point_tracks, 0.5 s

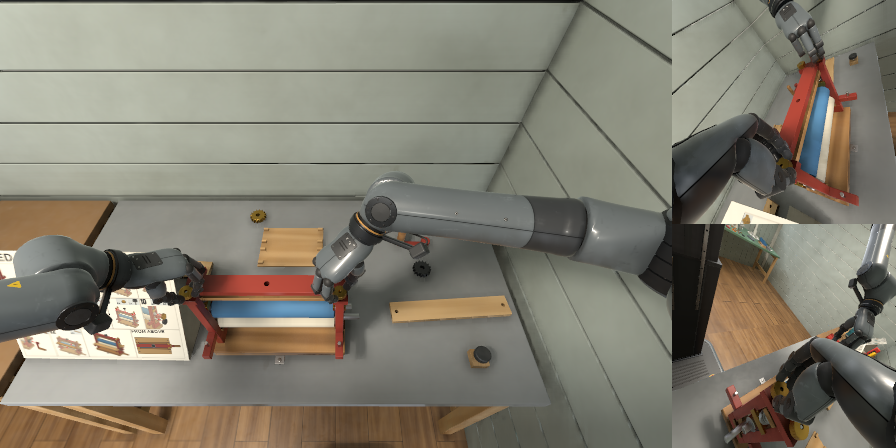R 8 127 623, 1 63 77, -88 37 -30, 16, tips 15 30 123, 25 64 124, 6 61 123, -14 42 56. L -290 134 619, 0 63 78, -73 53 -43, 13, tips 19 -34 122, 25 -61 124, 6 -66 125, -14 -42 56. Base. Head 0 50. Camera 851, 0 -64 -77
0: (339.3, 254.2, 0.530)
1: (347.0, 284.9, 0.628)
2: (330.9, 292.9, 0.617)
3: (0.015, 0.030, 0.123)
4: (0.025, 0.064, 0.124)
5: (0.006, 0.061, 0.123)
6: (-0.014, 0.042, 0.056)
10: (157.5, 259.0, 0.526)
11: (176.3, 298.2, 0.612)
12: (192.3, 287.4, 0.627)
13: (0.019, -0.034, 0.122)
14: (0.025, -0.061, 0.124)
15: (0.006, -0.066, 0.125)
16: (-0.014, -0.042, 0.056)
base: (0.000, 0.000, 0.000)
head: (-0.002, 0.881)

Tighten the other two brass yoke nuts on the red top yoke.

0: (339.3, 255.8, 0.530)
1: (344.3, 290.4, 0.622)
2: (333.6, 290.1, 0.623)
3: (0.021, 0.050, 0.117)
4: (0.024, 0.053, 0.120)
5: (0.006, 0.055, 0.121)
6: (-0.013, 0.042, 0.056)
10: (157.5, 257.3, 0.528)
11: (178.5, 292.7, 0.620)
12: (189.3, 290.3, 0.623)
13: (0.018, -0.053, 0.115)
14: (0.024, -0.055, 0.122)
15: (0.006, -0.054, 0.119)
16: (-0.013, -0.042, 0.057)
